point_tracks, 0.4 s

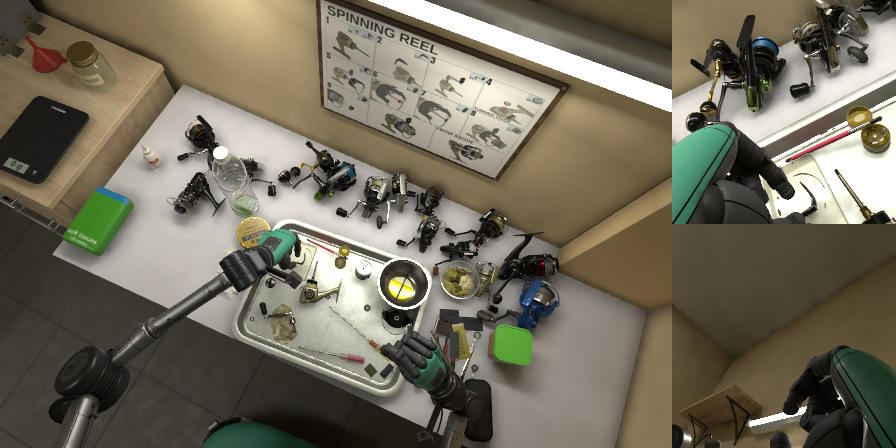R 81 220 798, -81 -54 20, 0 -35 -94, 7, tips 18 31 106, 18 63 107, 6 43 74, -10 40 66, -21 39 60. L -98 82 1031, 19 42 89, -33 88 -34, 4, tips 15 -33 124, 16 -61 125, 6 -44 75, -10 -40 66, -21 -39 60. Base. Camera 1039, 0 -36 -93
0: (435.6, 383.7, 0.774)
1: (378.5, 343.9, 0.810)
2: (380.0, 342.6, 0.785)
3: (0.018, 0.031, 0.106)
4: (0.018, 0.063, 0.107)
5: (0.006, 0.043, 0.074)
6: (-0.010, 0.040, 0.066)
7: (-0.021, 0.039, 0.060)
10: (278.0, 238.0, 0.925)
11: (291.9, 262.2, 1.027)
12: (295.5, 253.0, 1.035)
13: (0.015, -0.033, 0.124)
14: (0.016, -0.061, 0.125)
15: (0.006, -0.044, 0.075)
16: (-0.010, -0.040, 0.066)
17: (-0.021, -0.039, 0.060)
base: (0.000, 0.000, 0.000)

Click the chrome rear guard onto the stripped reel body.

0: (435.6, 383.5, 0.774)
1: (378.5, 343.8, 0.810)
2: (379.9, 342.5, 0.785)
3: (0.017, 0.031, 0.106)
4: (0.017, 0.063, 0.107)
10: (279.5, 239.7, 0.934)
11: (293.1, 263.7, 1.037)
12: (296.8, 254.4, 1.045)
14: (0.015, -0.061, 0.126)
15: (0.006, -0.044, 0.074)
17: (-0.021, -0.039, 0.059)
